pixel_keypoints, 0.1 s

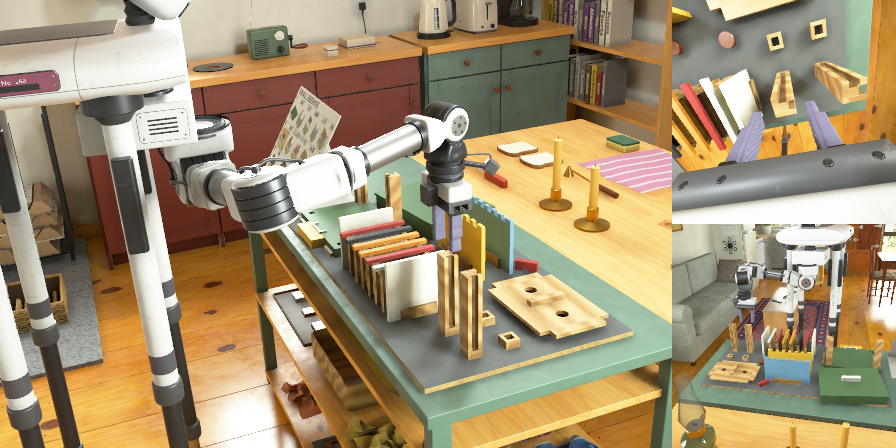R 206 27 1423, 8 92 39, 33 35 -88, 52. Base. Camera 807, -7 -92 -39

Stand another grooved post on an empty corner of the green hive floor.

R608440504601519504618541504 B500500500
